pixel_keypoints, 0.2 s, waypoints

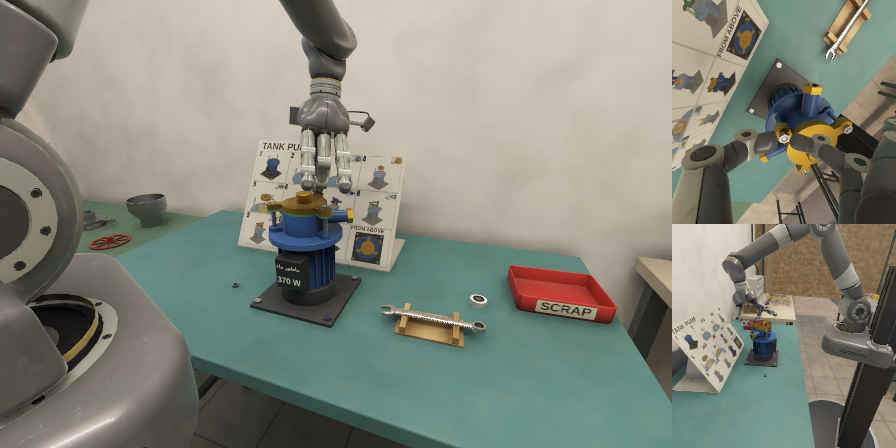R -35 -68 642, -8 99 12, 15 14 -98, 13, tips 0 -20 158, 30 125 157, 0 17 161, -30 124 157. Camera 371, -2 -93 -36

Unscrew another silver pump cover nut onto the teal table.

R486355499481447492481448507t500505500i500500500m500494500r500500500
